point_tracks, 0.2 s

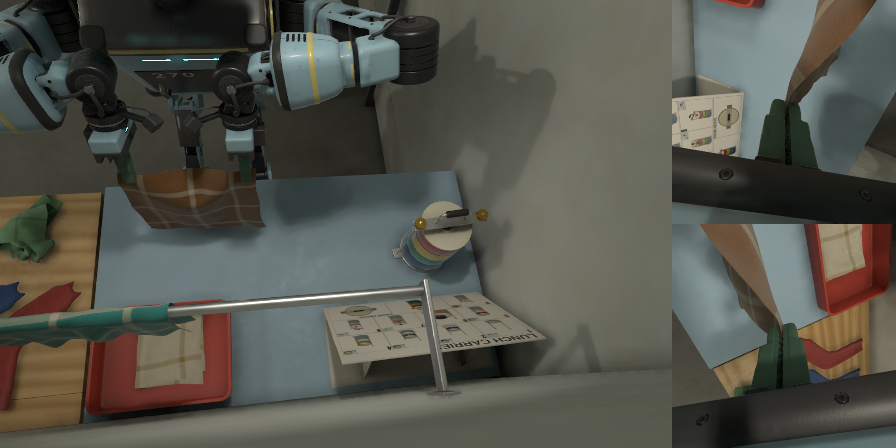R -412 -96 851, -5 71 71, 11 71 -70, 2. L -185 -104 878, -5 71 71, -12 -71 70, 2. Base. Camera 1106, 10 -36 -93
0: (109.0, 122.6, 0.766)
1: (129.5, 171.6, 0.858)
2: (127.0, 178.5, 0.843)
10: (238.9, 121.7, 0.793)
11: (245.2, 169.4, 0.886)
12: (244.9, 176.0, 0.870)
base: (0.000, 0.000, 0.000)

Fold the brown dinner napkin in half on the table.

0: (107.5, 120.9, 0.769)
1: (128.2, 169.4, 0.862)
2: (126.0, 175.9, 0.848)
10: (240.2, 120.5, 0.796)
11: (246.0, 167.3, 0.890)
12: (245.8, 173.6, 0.876)
